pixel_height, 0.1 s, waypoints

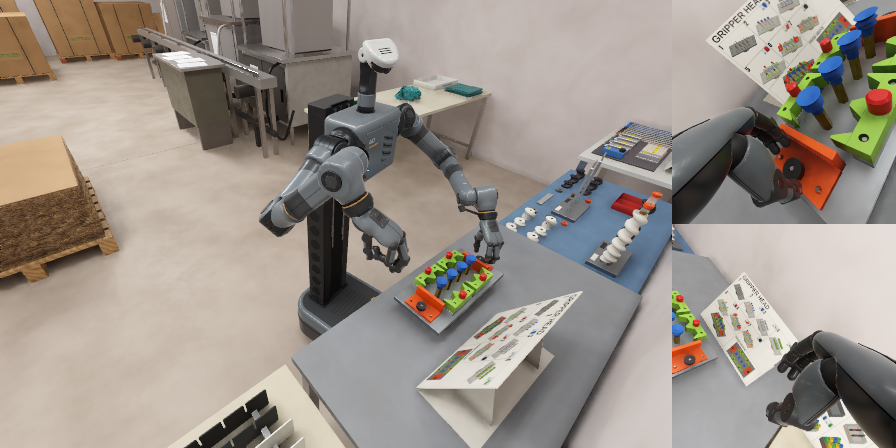R 115 487 509, 1 100 0, 88 -1 -48, 42, tips 17 18 123, 26 76 125, 6 76 125, -13 40 67. L 564 794 862, -1 100 -1, -23 1 97, 46, tips 17 -16 123, 26 -78 125, 6 -80 125, -13 -40 66. Base. Camera 898, 1 61 79, 100 -2 0

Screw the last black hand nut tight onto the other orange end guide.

R381258410500500500499t500500500i500500500m500500500r500500500 L482248126500500500499t501500500i500499500m500501500r500500500 B500500500
